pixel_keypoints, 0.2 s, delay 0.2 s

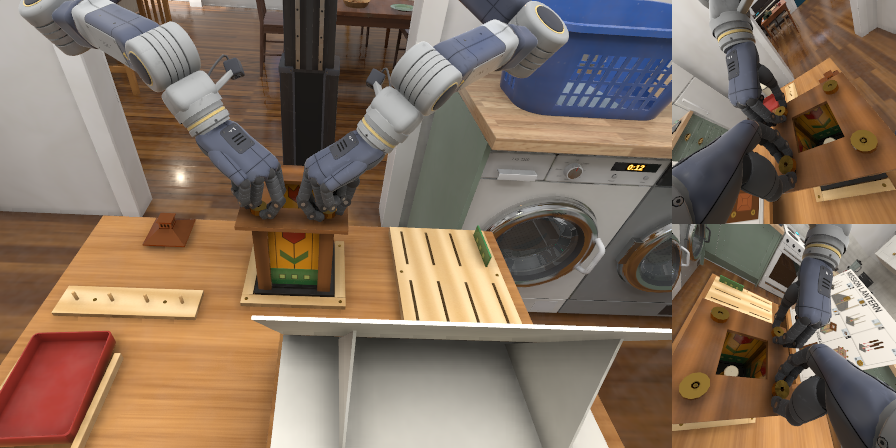R -123 -29 605, -6 74 67, 90 33 -29, 18, tips 15 30 124, 24 63 125, 7 64 124, -10 41 57, -21 41 52. L -11 -24 610, -5 75 66, 97 -13 22, 18, tips 15 -30 124, 24 -64 125, 6 -63 125, -10 -41 58, -21 -40 52. Base. Camera 577, 6 -74 -67

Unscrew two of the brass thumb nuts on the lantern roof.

R415370502414472488430470514t502519494i498490498m500491496r499502498l500501498 L495377500496471506487482496t503481494i499507498m500509497r499499499l500499499 B500500500
